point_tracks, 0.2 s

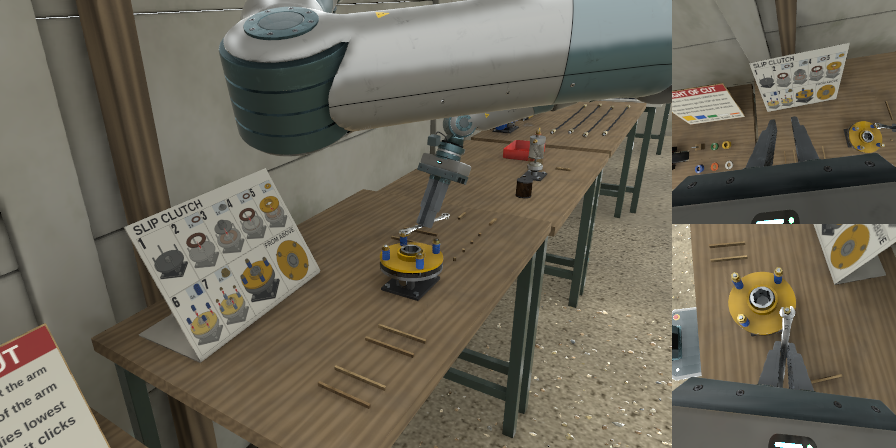R 227 -7 1289, -31 94 13, -58 -30 76, 13. L -101 -167 819, -35 72 60, 58 -34 74, 28. Base. Camera 628, -5 -92 -39
0: (440.0, 175.5, 1.273)
1: (428.9, 222.3, 1.277)
2: (419.6, 218.5, 1.302)
10: (294.8, 51.9, 0.747)
11: (282.3, 117.4, 0.837)
12: (262.6, 123.1, 0.801)
base: (0.000, 0.000, 0.000)

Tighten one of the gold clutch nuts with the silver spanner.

0: (446.8, 177.5, 1.254)
1: (430.5, 223.2, 1.268)
2: (426.0, 220.6, 1.285)
10: (294.3, 52.2, 0.747)
11: (281.9, 117.7, 0.838)
12: (262.2, 123.4, 0.802)
